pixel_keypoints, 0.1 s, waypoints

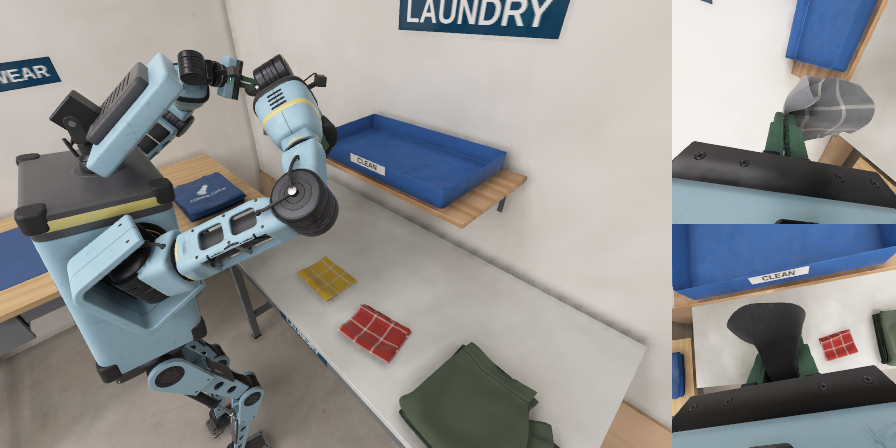R -43 -210 852, 41 47 78, 70 40 -60, 27. L -249 -443 1050, 71 -6 70, -25 91 34, 4. Base. Camera 860, -6 -80 -59

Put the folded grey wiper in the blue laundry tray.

R460327499478376496488382502 L386279499421301501422285498 B504495500
